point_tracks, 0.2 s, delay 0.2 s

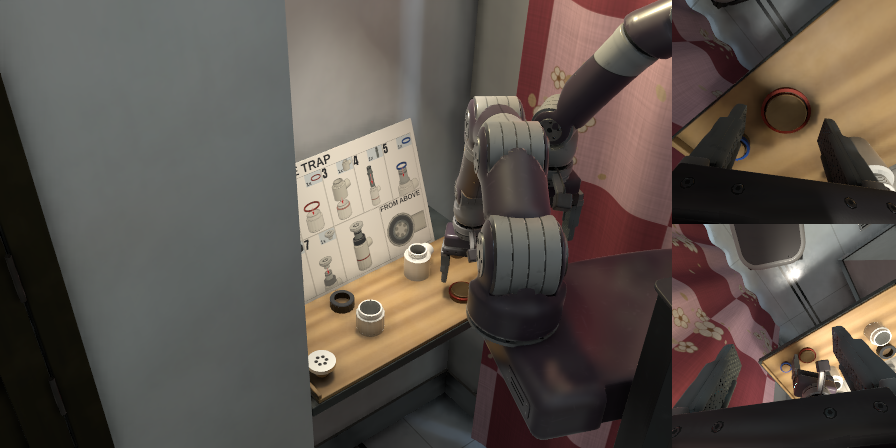R 344 19 1363, 3 80 61, -98 15 -15, 94. L 271 111 1688, 2 79 61, -97 -12 19, 74. Base. Camera 1182, -2 -79 -61
0: (547.2, 175.2, 1.290)
1: (569.2, 229.1, 1.371)
2: (505.9, 239.0, 1.354)
10: (468.5, 231.0, 1.615)
11: (441.6, 273.0, 1.697)
12: (486.6, 278.9, 1.679)
base: (0.000, 0.000, 0.000)

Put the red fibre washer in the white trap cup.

0: (547.0, 175.1, 1.291)
1: (569.0, 229.0, 1.372)
2: (505.8, 238.9, 1.355)
10: (466.3, 243.1, 1.635)
11: (439.8, 284.0, 1.717)
12: (484.2, 290.0, 1.699)
